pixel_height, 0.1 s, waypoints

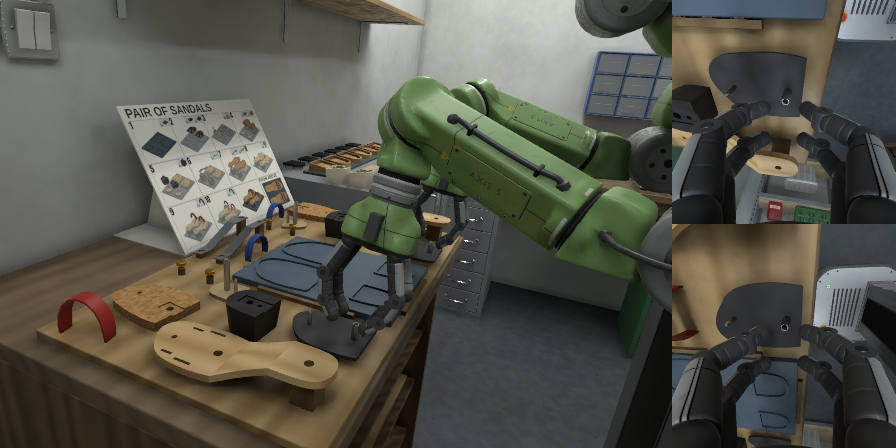R 206 298 824, -15 99 -1, 90 13 -42, 28, tips 18 -22 147, 18 22 147, -18 22 147, -18 -22 147. L 44 294 505, -22 96 -16, 90 14 -42, 27, tips 18 22 146, 18 -22 147, -18 -22 147, -18 22 147. Base. Camera 365, 2 33 94, 100 -7 0

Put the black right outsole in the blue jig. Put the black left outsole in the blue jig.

R429245046500500499492t500505500i500495500m500495500r500505500 L352328050499501499492t500495500i500506500m500506500r500495500 B500500500
